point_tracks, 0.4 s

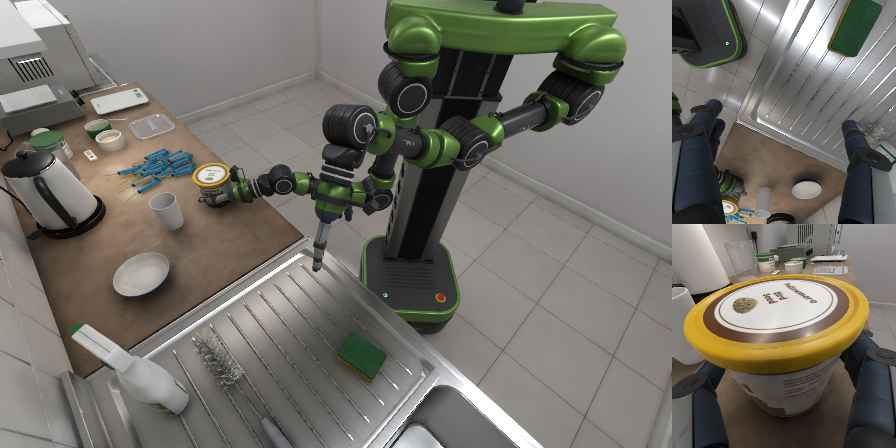R -396 -121 1053, -88 -13 45, 41 -67 62, 115, tips 0 -67 146, 12 65 147, -12 65 147. L -10 29 670, -3 67 74, -38 68 -63, 126, tips 0 75 145, 12 -74 147, -12 -74 147. Camera 765, 3 -67 -74
0: (242.9, 189.5, 0.999)
1: (202.1, 199.1, 1.012)
2: (228.3, 174.8, 1.095)
3: (0.000, -0.067, 0.146)
4: (0.012, 0.065, 0.147)
5: (-0.012, 0.065, 0.147)
10: (332.0, 194.9, 0.581)
11: (316.2, 262.9, 0.624)
12: (342.9, 213.8, 0.717)
13: (0.000, 0.075, 0.145)
14: (0.012, -0.074, 0.147)
15: (-0.012, -0.074, 0.147)

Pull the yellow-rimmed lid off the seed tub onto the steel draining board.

0: (242.9, 189.5, 0.999)
1: (204.9, 196.5, 1.020)
2: (225.9, 177.0, 1.087)
3: (0.000, -0.053, 0.146)
4: (0.012, 0.054, 0.147)
5: (-0.012, 0.054, 0.147)
10: (331.8, 195.0, 0.582)
11: (316.0, 263.0, 0.625)
12: (342.7, 213.9, 0.717)
